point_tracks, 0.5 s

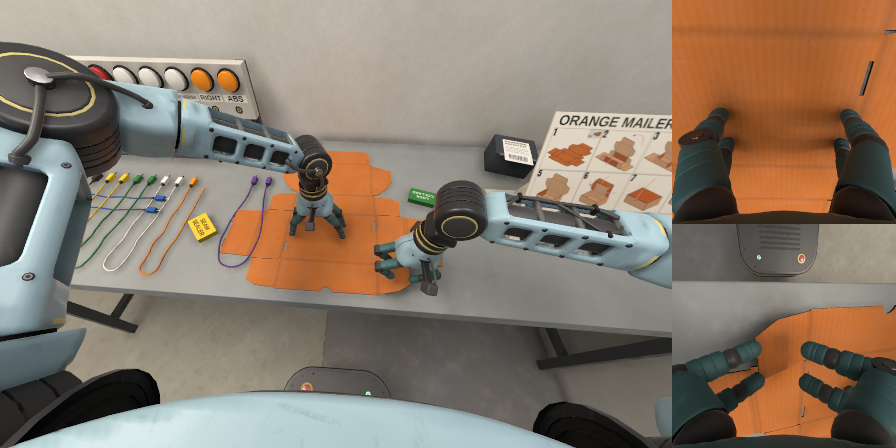R 136 108 508, -20 58 79, -98 -17 -12, 33, tips 19 -27 112, 19 22 109, -19 22 109, -19 -27 112. L -48 10 604, 0 60 80, -100 -5 4, 112, tips 18 67 131, 19 -66 131, -19 -66 131, -19 67 131. Base. Head 4 53. Camera 502, 0 -60 -80
0: (423.1, 244.2, 0.413)
1: (407.1, 273.0, 0.511)
2: (384.5, 269.5, 0.505)
3: (0.019, -0.027, 0.112)
4: (0.019, 0.022, 0.109)
5: (-0.019, 0.022, 0.109)
6: (-0.019, -0.027, 0.112)
10: (313.3, 195.2, 0.508)
11: (292.3, 225.6, 0.606)
12: (341.7, 228.0, 0.601)
13: (0.018, 0.067, 0.131)
14: (0.019, -0.066, 0.131)
15: (-0.019, -0.066, 0.131)
16: (-0.019, 0.067, 0.131)
base: (0.000, 0.000, 0.000)
head: (0.063, 0.923)

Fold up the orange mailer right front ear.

0: (427.7, 237.5, 0.398)
1: (409.6, 268.4, 0.497)
2: (387.3, 264.8, 0.490)
3: (0.019, -0.025, 0.110)
4: (0.019, 0.023, 0.109)
5: (-0.019, 0.023, 0.109)
6: (-0.019, -0.024, 0.110)
10: (313.0, 197.5, 0.516)
11: (294.1, 227.4, 0.614)
12: (339.2, 229.5, 0.609)
13: (0.018, 0.062, 0.133)
14: (0.019, -0.065, 0.131)
15: (-0.019, -0.065, 0.132)
16: (-0.019, 0.061, 0.132)
base: (0.000, 0.000, 0.001)
head: (0.064, 0.924)
